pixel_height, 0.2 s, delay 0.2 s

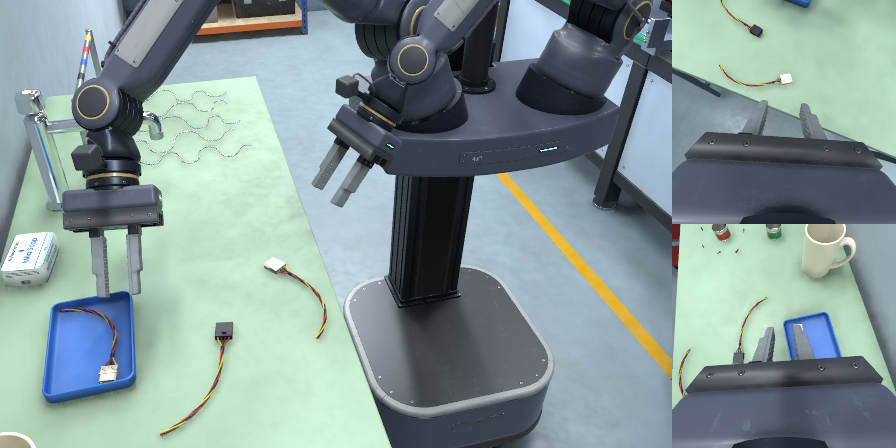R -267 520 568, 10 73 -67, -99 0 -14, 27. L -8 526 793, -53 78 -33, -53 0 85, 46. Camera 641, 0 60 80, 100 0 0

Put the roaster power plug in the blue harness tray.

R126276128 L329189115
